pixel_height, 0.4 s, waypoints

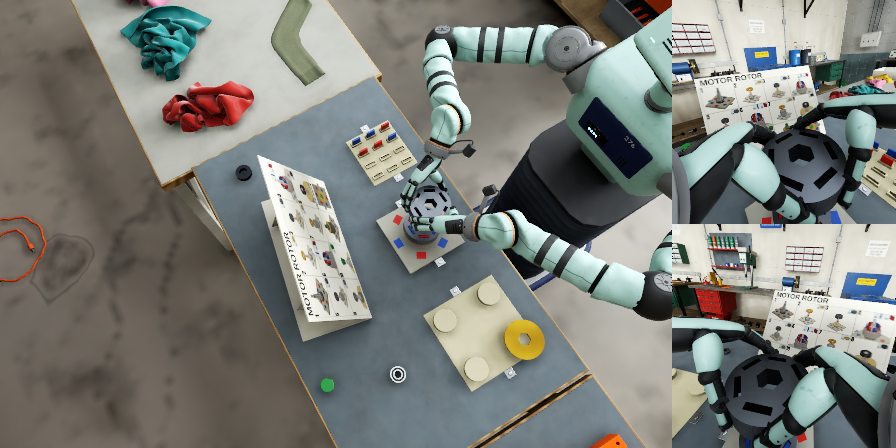R 183 1086 448, 24 76 -60, -93 1 -37, 81, tips 8 -9 103, 15 94 101, 2 92 105. L 192 1085 418, -19 77 61, 96 0 29, 81, tips 9 10 103, 15 -93 102, 1 -89 105. Base. Camera 1279, -4 94 34, 100 4 0

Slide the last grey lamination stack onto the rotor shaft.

R426206167496504498494t510523502i501478505m501483501 L430214169497503497492t510476503i501523505m501514501 B500500500
